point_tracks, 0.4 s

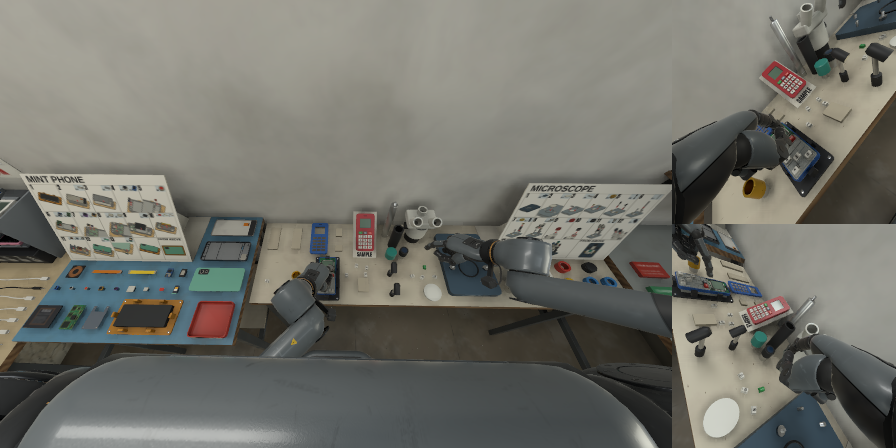R 333 112 679, -1 57 82, -55 -69 47, 0, tips 36 77 94, 30 110 121, 6 40 65, -13 37 60. L -45 193 695, 1 56 83, -31 79 -53, 0, tips 35 -77 95, 30 -110 121, 6 -40 65, -13 -37 59. Base. Camera 757, 0 -56 -83
0: (464.2, 239.9, 0.580)
1: (447.5, 262.5, 0.674)
2: (442.4, 257.4, 0.684)
3: (0.036, 0.077, 0.094)
4: (0.030, 0.110, 0.121)
5: (0.006, 0.040, 0.065)
6: (-0.013, 0.037, 0.060)
10: (317.9, 270.0, 0.595)
11: (319.5, 288.1, 0.689)
12: (321.7, 282.1, 0.700)
13: (0.035, -0.077, 0.095)
14: (0.030, -0.110, 0.121)
15: (0.006, -0.040, 0.065)
16: (-0.013, -0.037, 0.059)
base: (0.000, 0.000, 0.000)

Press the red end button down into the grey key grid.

0: (464.0, 239.7, 0.580)
1: (447.3, 262.4, 0.674)
2: (442.2, 257.3, 0.684)
3: (0.036, 0.078, 0.094)
4: (0.029, 0.110, 0.120)
5: (0.006, 0.040, 0.064)
10: (318.3, 272.9, 0.610)
11: (319.9, 290.2, 0.704)
12: (322.0, 284.2, 0.715)
14: (0.030, -0.111, 0.120)
